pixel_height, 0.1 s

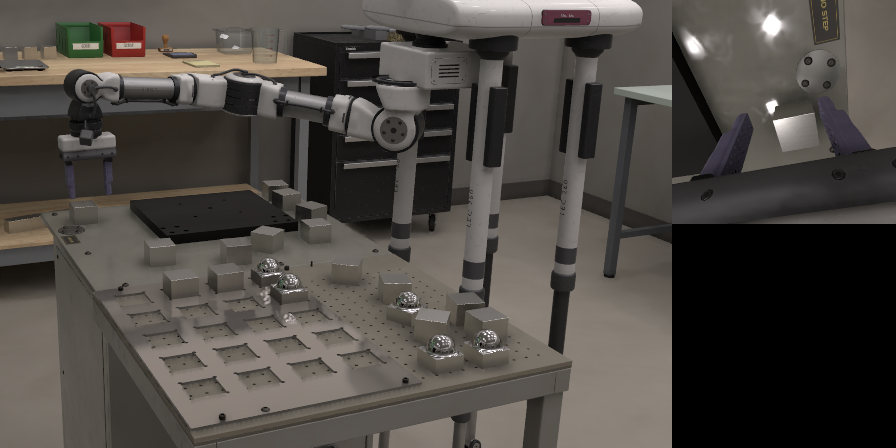R -505 539 1965, 2 100 0, -89 2 -46, 66. Base. Camera 619, 1 29 96, 100 -4 0

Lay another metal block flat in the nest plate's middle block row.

R084189074500500500500 B500500500
